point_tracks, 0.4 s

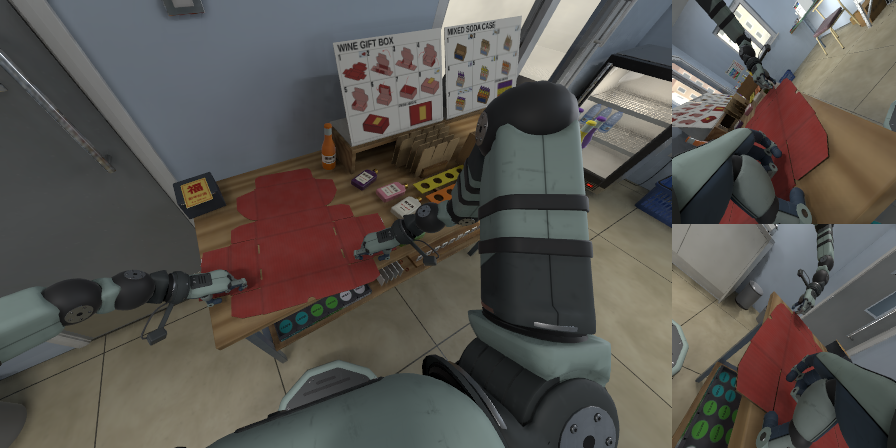R 94 99 625, -16 61 77, -98 -4 -17, 28, tips 13 11 91, 13 67 91, 5 37 62, -9 34 55. L -261 179 562, 14 54 83, -87 46 -16, 29, tips 13 -11 91, 13 -67 91, 5 -37 63, -8 -33 55. Base. Camera 1368, 0 -62 -79
0: (382.7, 233.8, 0.532)
1: (376.8, 258.6, 0.629)
2: (360.3, 258.4, 0.621)
3: (0.013, 0.011, 0.091)
4: (0.013, 0.067, 0.091)
5: (0.005, 0.037, 0.062)
6: (-0.009, 0.034, 0.055)
10: (201.0, 278.1, 0.463)
11: (221.9, 299.4, 0.558)
12: (240.3, 289.4, 0.566)
13: (0.013, -0.011, 0.091)
14: (0.013, -0.067, 0.091)
15: (0.005, -0.037, 0.063)
16: (-0.008, -0.033, 0.055)
base: (0.000, 0.000, 0.000)

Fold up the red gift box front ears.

0: (381.1, 237.5, 0.546)
1: (376.3, 261.2, 0.643)
2: (360.1, 261.2, 0.635)
10: (205.7, 281.0, 0.477)
11: (224.4, 301.5, 0.572)
12: (242.4, 291.8, 0.580)
13: (0.013, -0.011, 0.090)
